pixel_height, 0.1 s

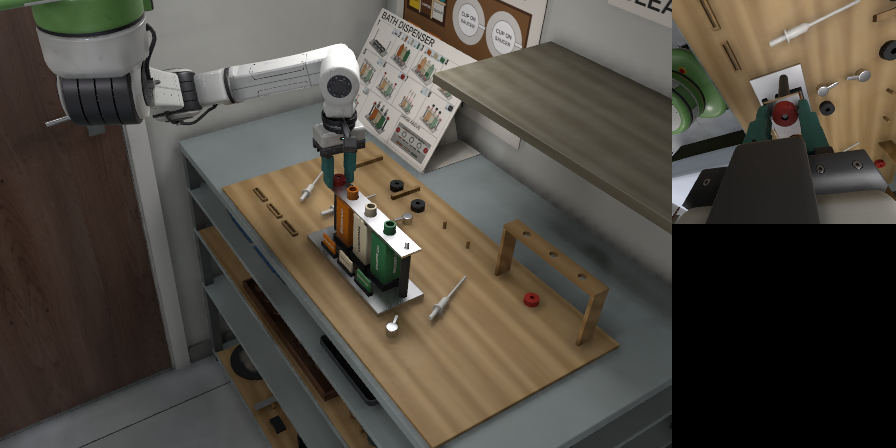R 9 791 1181, 0 100 0, 92 0 40, 36. Base. Camera 950, 0 61 79, 100 0 0

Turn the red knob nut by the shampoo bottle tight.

R338177159500500500484 B500500500
